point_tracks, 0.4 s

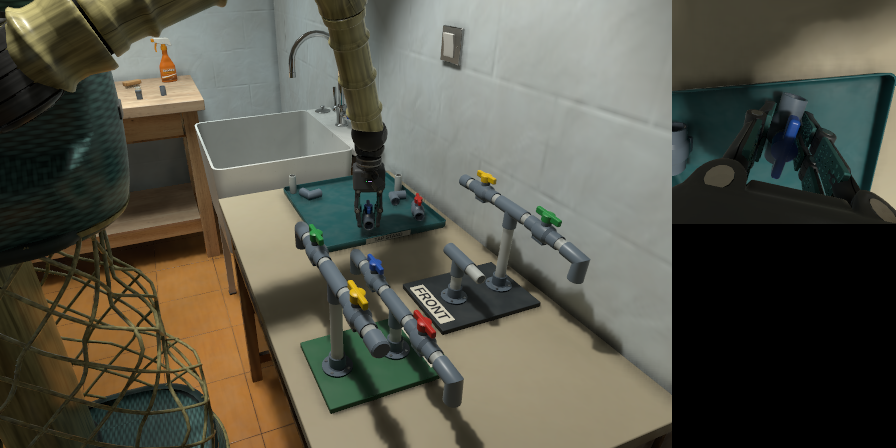R 86 -18 1277, 2 88 48, -100 1 2, 33. Base. Camera 653, -2 -88 -48
0: (367.8, 174.6, 1.219)
1: (377.2, 216.0, 1.276)
2: (357.4, 216.3, 1.278)
base: (0.000, 0.000, 0.000)

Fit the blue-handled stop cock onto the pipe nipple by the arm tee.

0: (384.7, 164.4, 1.130)
1: (391.5, 209.0, 1.190)
2: (374.3, 209.6, 1.189)
